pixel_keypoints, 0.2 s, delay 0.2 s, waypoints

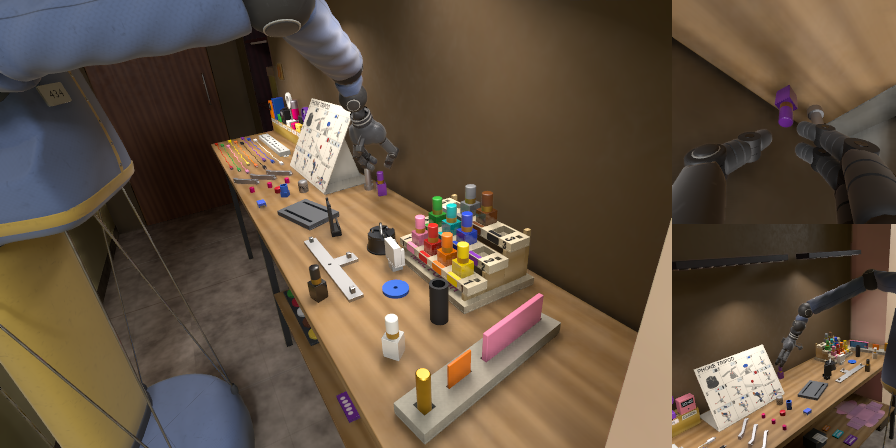R 139 -196 1227, 36 55 76, -87 -10 48, 31, tips 0 -27 176, 15 26 178, -15 26 178. Base. Camera 1323, -13 -89 -45

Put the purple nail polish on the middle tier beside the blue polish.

R532380506548420507537419504t500502500i500498500m500498500 B500500500
